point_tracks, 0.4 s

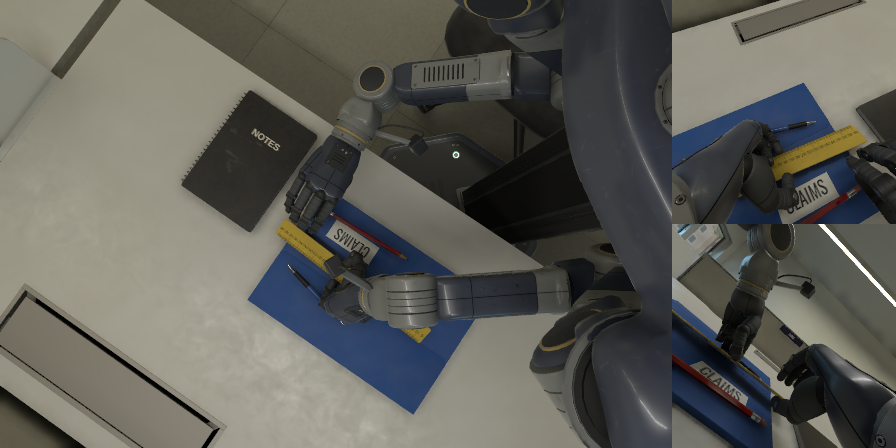R -36 -9 893, -41 66 63, -28 56 -78, 23, tips 15 28 124, 21 65 125, 4 66 126, -12 67 122, -28 69 109. L 6 80 921, -8 -48 88, 56 -75 -35, 18, tips 17 -23 107, 17 -68 108, 6 -44 68, -10 -41 60, -22 -40 54. Camera 943, 0 -9 -100
0: (343.3, 165.2, 0.818)
1: (317.3, 211.0, 0.909)
2: (309.2, 225.1, 0.876)
3: (0.015, 0.028, 0.124)
4: (0.021, 0.065, 0.125)
5: (0.004, 0.066, 0.126)
6: (-0.012, 0.067, 0.122)
7: (-0.028, 0.069, 0.109)
10: (345.8, 313.0, 0.815)
11: (344.9, 261.5, 0.914)
12: (332.6, 277.3, 0.927)
13: (0.017, -0.023, 0.107)
14: (0.017, -0.068, 0.108)
15: (0.006, -0.044, 0.068)
16: (-0.010, -0.041, 0.060)
17: (-0.022, -0.040, 0.054)

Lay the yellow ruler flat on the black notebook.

0: (333.0, 180.0, 0.828)
1: (308.3, 223.8, 0.920)
2: (300.0, 238.2, 0.886)
4: (0.021, 0.066, 0.125)
5: (0.004, 0.065, 0.126)
6: (-0.012, 0.066, 0.122)
10: (345.6, 312.9, 0.816)
11: (344.3, 262.0, 0.914)
12: (332.8, 276.8, 0.927)
13: (0.017, -0.024, 0.106)
14: (0.017, -0.065, 0.107)
15: (0.006, -0.044, 0.067)
17: (-0.021, -0.040, 0.053)
